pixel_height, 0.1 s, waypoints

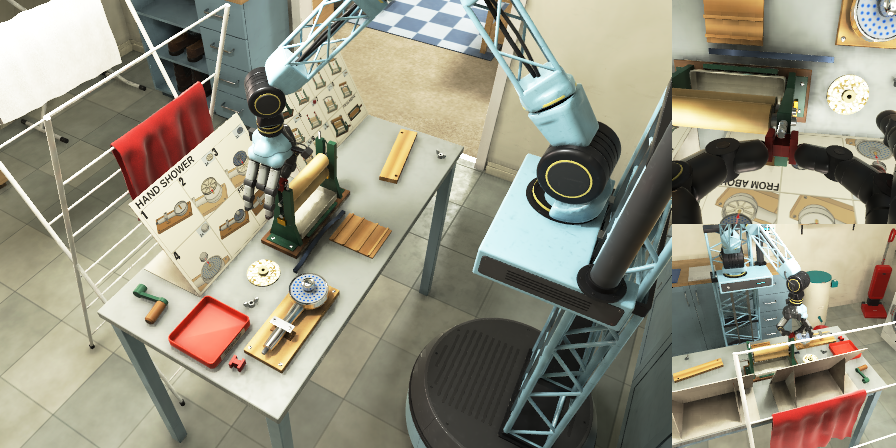R -143 931 1029, 4 100 7, -49 8 -87, 22, tips 0 -26 158, 30 95 176, 0 19 160, -30 96 176. Camera 1160, 0 73 69, 100 0 0

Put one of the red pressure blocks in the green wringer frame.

R279182227500500500485t500504498i500500500m500496499r500499500
